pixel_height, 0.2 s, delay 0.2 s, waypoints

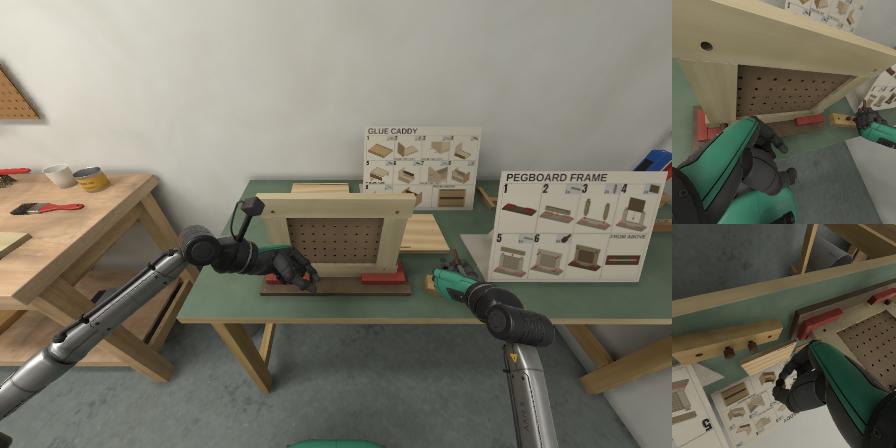R 288 440 355, 45 12 88, -71 65 27, 3, tips 16 35 124, 16 61 125, 6 45 63, -10 43 56, -22 42 51. L -47 409 286, 75 56 -35, -10 -42 -90, 14, tips 15 -26 124, 15 -67 125, 7 -43 75, -10 -40 66, -22 -39 59. Base. Head 0 39. Camera 557, 0 66 75, 100 0 0

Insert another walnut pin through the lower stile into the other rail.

R429273084480497531497t500507497i501492498m500499501r501499500l500500500 L322278150500500502501t500500500i500500500m500500500r500500499l501499499 B500501500 E500500
